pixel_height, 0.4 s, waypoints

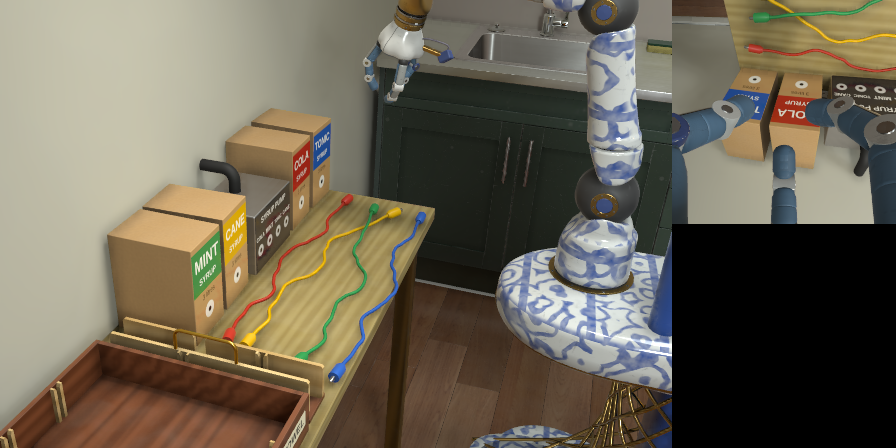R 115 491 1499, -20 95 25, -76 1 -65, 40, tips 0 -32 147, 22 13 147, -22 13 147. Camera 838, 1 47 88, 100 -2 0

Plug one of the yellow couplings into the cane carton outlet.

R342125268496540550491t500507499i496498498m504498498
